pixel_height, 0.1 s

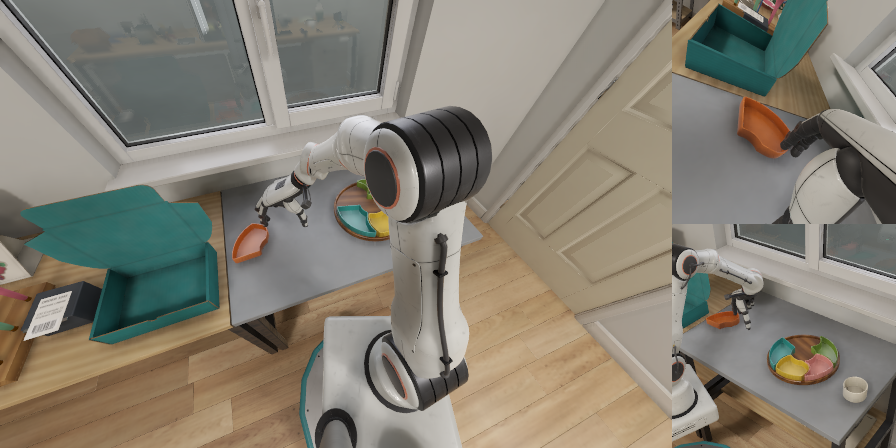R -183 643 492, 1 100 -1, -99 1 10, 122, tips 21 -5 177, 34 138 178, 9 138 178, -14 57 94, -30 55 85. Base. Camera 727, 0 80 60, 100 0 0

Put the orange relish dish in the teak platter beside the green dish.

R270223084501516501501t500499500i500500500m500500500r500500500l500500500 B500500500
